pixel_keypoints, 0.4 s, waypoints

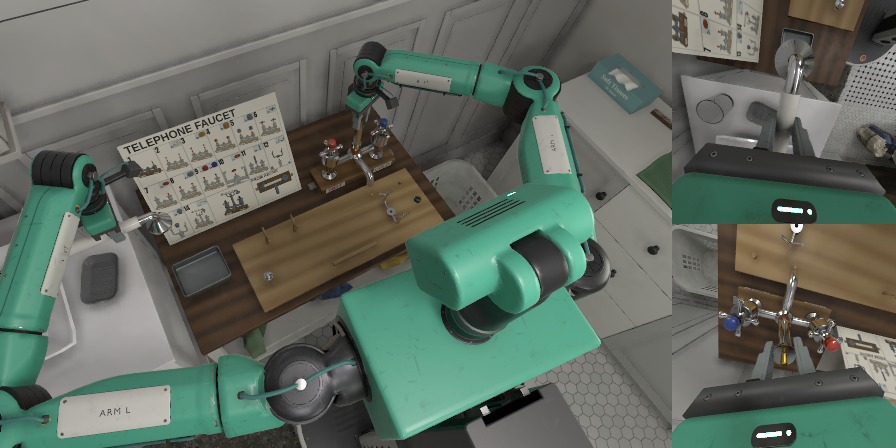R 69 -292 1184, -7 47 88, -60 69 -41, 28. L -455 14 862, -7 46 88, 49 78 -38, 23. Base. Camera 1141, 7 -46 -88

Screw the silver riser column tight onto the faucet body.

R528305513525348507520355516 L255464499282514504279503495
